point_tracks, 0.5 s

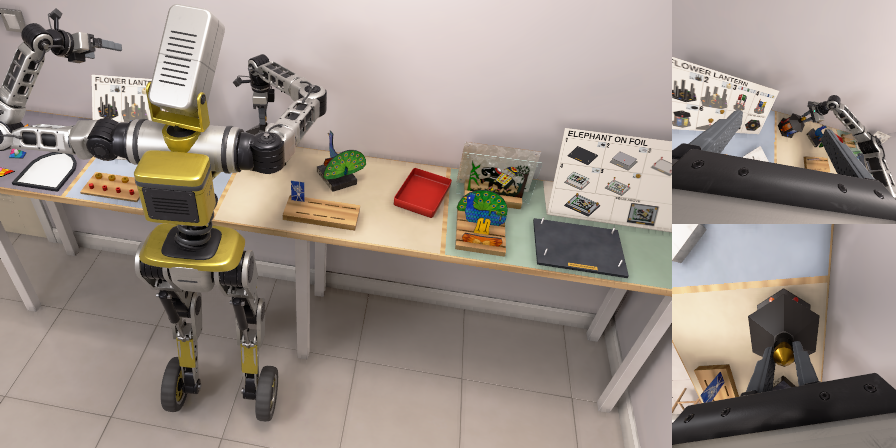R -260 -376 2107, -3 73 69, 2 -69 73, 25. L -684 -509 1739, 50 -9 86, 86 -4 -50, 110. Base. Camera 1376, 3 -73 -69
0: (260.1, 87.8, 2.025)
1: (261.4, 121.2, 2.091)
2: (262.8, 114.1, 2.124)
10: (66.4, 43.1, 1.636)
11: (117.7, 45.8, 1.706)
12: (88.3, 54.1, 1.772)
base: (0.000, 0.000, 0.000)

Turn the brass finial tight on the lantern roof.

0: (260.2, 87.7, 2.025)
1: (257.4, 118.7, 2.101)
2: (266.8, 116.5, 2.113)
10: (66.4, 43.2, 1.636)
11: (117.6, 45.8, 1.706)
12: (88.2, 54.1, 1.772)
